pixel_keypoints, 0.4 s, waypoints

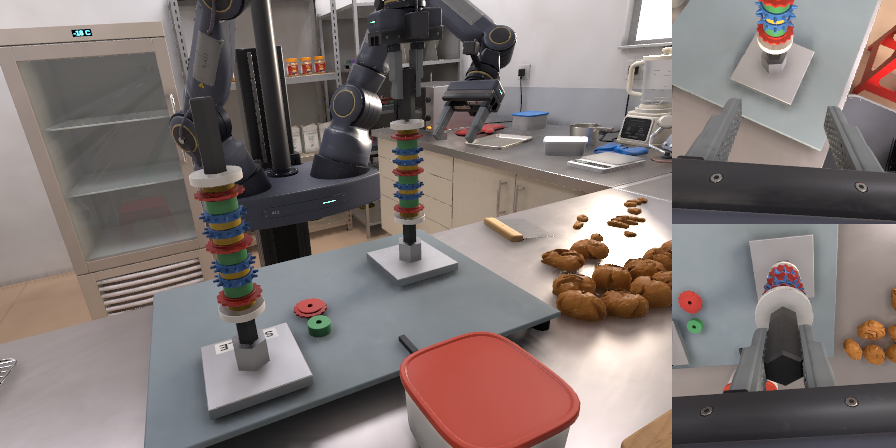R 119 -225 682, 9 93 37, 93 -21 31, 23. L 243 -184 835, -47 87 -17, -66 -22 72, 67. Base. Camera 1213, -8 -93 -36

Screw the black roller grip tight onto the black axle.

R567181500559301523580299477 L640295500598363500635367500 B500500500
